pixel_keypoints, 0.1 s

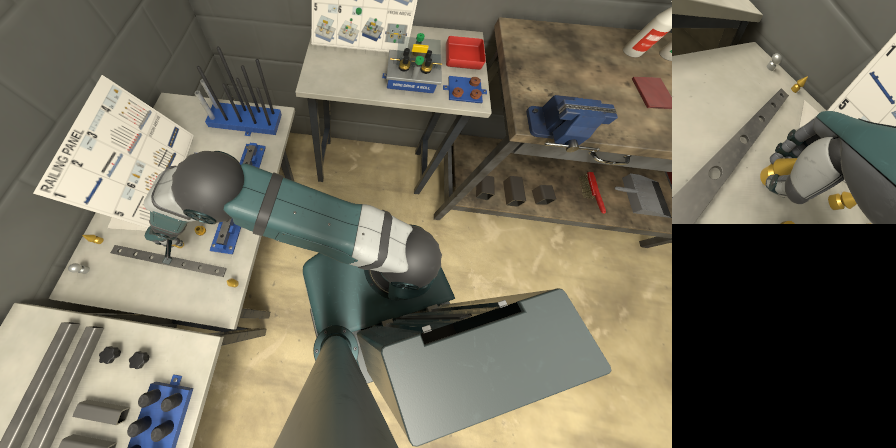R -526 62 801, 0 36 93, -98 -20 7, 13, tips 15 31 124, 24 57 125, 7 61 125. Base. Camera 814, 0 -36 -93

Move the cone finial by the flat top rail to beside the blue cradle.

R320499485348520488342518487t502508498i499495499m499497499 B500500500
